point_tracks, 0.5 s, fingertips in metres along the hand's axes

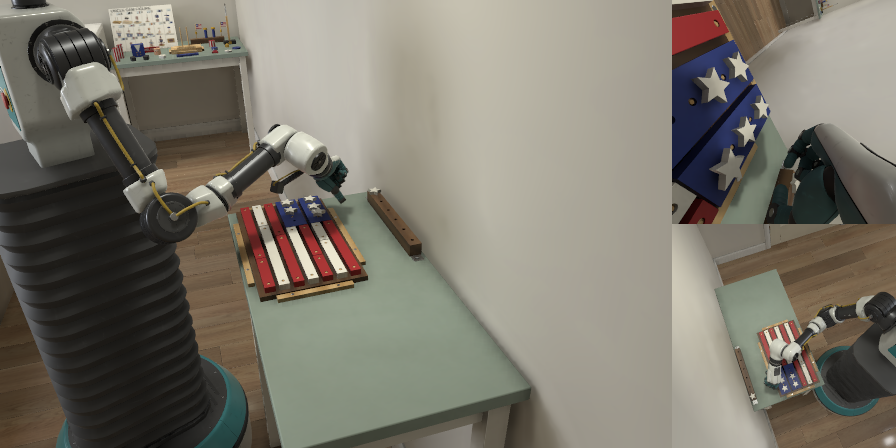R 14 -68 1356, 58 63 52, -23 -49 84, 11, tips 18 28 106, 18 65 108, 6 43 74, -10 40 65, -22 39 58. Base. Camera 663, -4 -87 -49
0: (311.7, 162.2, 1.293)
1: (342.2, 198.3, 1.342)
2: (339.2, 192.8, 1.369)
3 thumb: (0.018, 0.028, 0.106)
4 index: (0.018, 0.065, 0.108)
5 middle: (0.006, 0.043, 0.074)
6 ring: (-0.010, 0.040, 0.065)
7 little: (-0.022, 0.039, 0.058)
base: (0.000, 0.000, 0.000)

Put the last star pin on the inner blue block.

0: (343.6, 151.7, 1.356)
1: (373.0, 187.4, 1.395)
2: (370.9, 182.2, 1.422)
4 index: (0.017, 0.065, 0.108)
6 ring: (-0.010, 0.040, 0.066)
7 little: (-0.021, 0.039, 0.058)
